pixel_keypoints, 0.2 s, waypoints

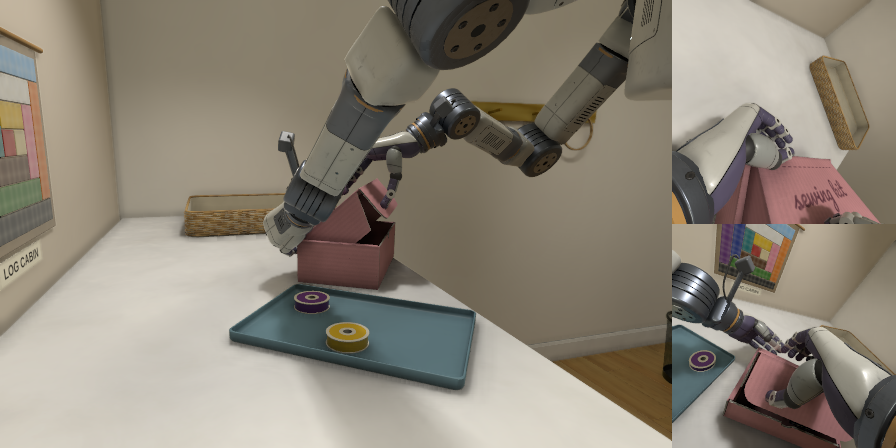R 52 -55 785, -34 94 1, -92 -34 19, 66, tips 16 5 124, 21 87 125, 4 87 125, -12 88 121, -28 90 109. L -69 -1 822, 30 8 95, 88 -42 -24, 5, tips 15 -37 125, 21 -57 125, 4 -56 125, -12 -57 121, -28 -59 109. Base. Camera 265, 1 -98 -20

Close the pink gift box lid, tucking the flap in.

R537378513539479511498460511t498503500i500500500m500499500r500499501l500500500 L437489499468495500459501498i500500499m500499499r500500500l499501500 B500500500
